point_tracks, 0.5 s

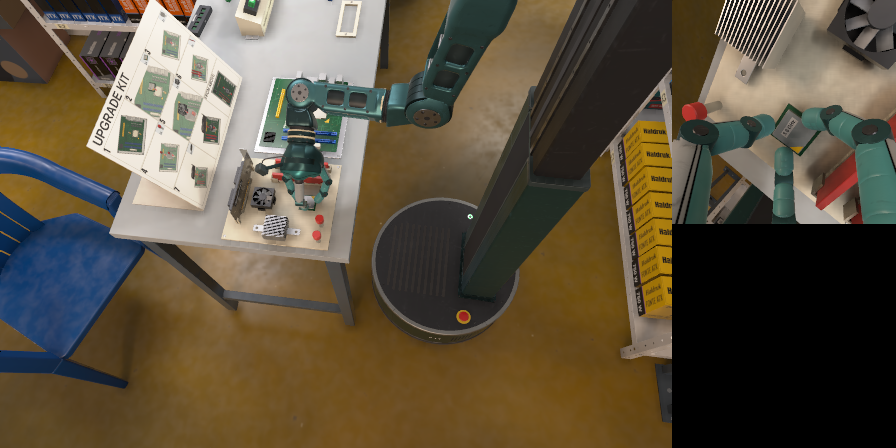R -70 -55 1065, 4 72 69, 15 -69 71, 32, tips 0 -18 149, 23 14 152, -23 14 152. Base. Camera 968, -9 -41 -91
0: (300.8, 158.0, 0.982)
1: (303.2, 207.0, 1.047)
2: (307.5, 192.7, 1.083)
3: (0.000, -0.018, 0.149)
4: (0.023, 0.014, 0.152)
5: (-0.023, 0.014, 0.152)
base: (0.000, 0.000, 0.000)

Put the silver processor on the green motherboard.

0: (299.6, 154.0, 0.967)
1: (302.8, 201.7, 1.037)
2: (305.9, 191.5, 1.063)
4: (0.012, 0.007, 0.147)
5: (-0.012, 0.007, 0.147)
